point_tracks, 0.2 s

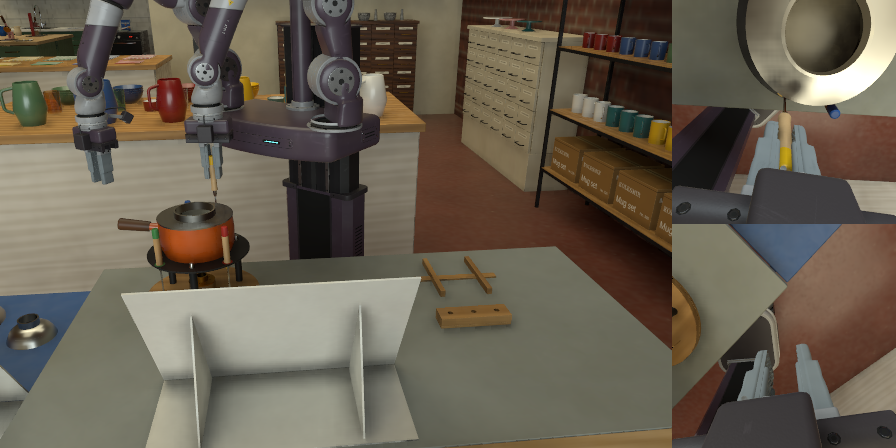R -563 -112 1343, 1 92 39, -87 -18 46, 25. L -276 -116 1255, 1 92 38, -100 0 3, 13. Base. Camera 645, -1 -92 -38
0: (92.5, 127.1, 1.297)
1: (107.8, 177.7, 1.333)
2: (95.1, 175.0, 1.353)
10: (207.3, 118.3, 1.209)
11: (205.1, 171.4, 1.255)
12: (219.7, 171.4, 1.254)
base: (0.000, 0.000, 0.000)

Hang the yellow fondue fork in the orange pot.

0: (92.4, 127.2, 1.296)
1: (107.6, 177.8, 1.333)
2: (94.9, 175.1, 1.353)
10: (208.4, 123.8, 1.216)
11: (209.1, 176.4, 1.262)
12: (217.9, 176.4, 1.262)
